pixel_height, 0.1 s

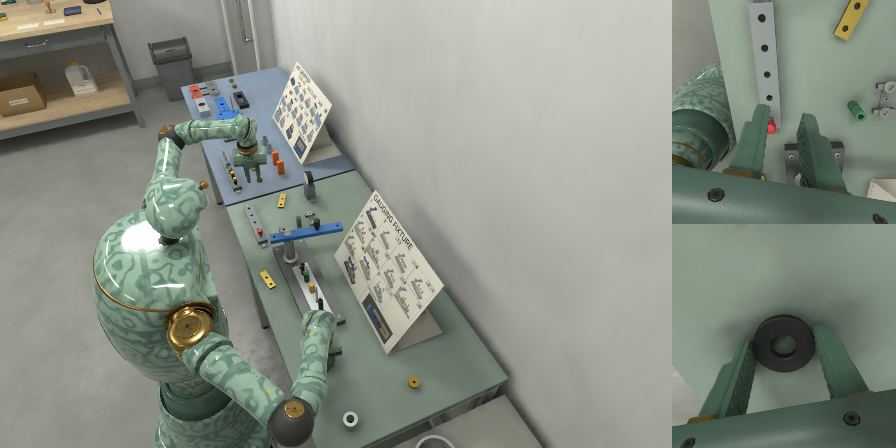R -60 1238 643, 0 100 0, 97 0 23, 47. L -308 1040 1253, 0 100 -1, 99 0 12, 24. Base. Camera 1252, -1 71 70, 100 2 0

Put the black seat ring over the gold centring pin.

R320361023500500500490 L253177212500500500500 B500500500
